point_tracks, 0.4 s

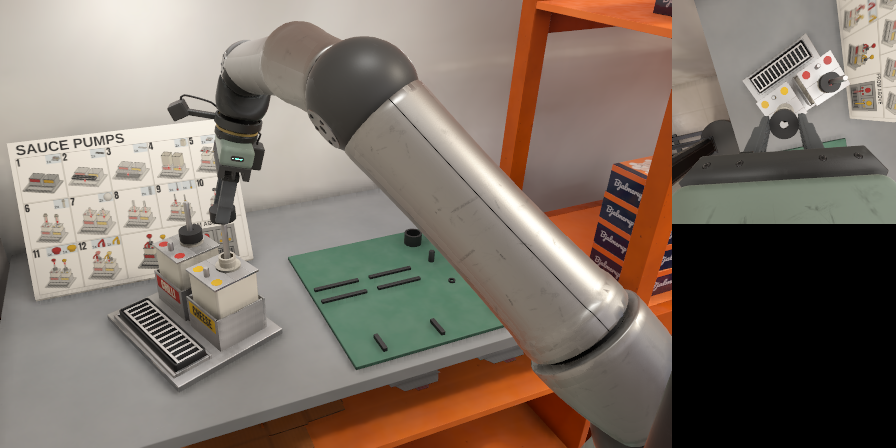R -179 -25 914, -25 88 41, -24 -47 85, 40. Camera 1458, -1 -88 -48
0: (234.6, 135.7, 0.865)
1: (222.4, 215.9, 0.889)
2: (219.7, 199.1, 0.939)

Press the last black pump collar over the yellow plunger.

0: (235.2, 146.1, 0.874)
1: (222.9, 223.7, 0.902)
2: (220.7, 209.7, 0.944)
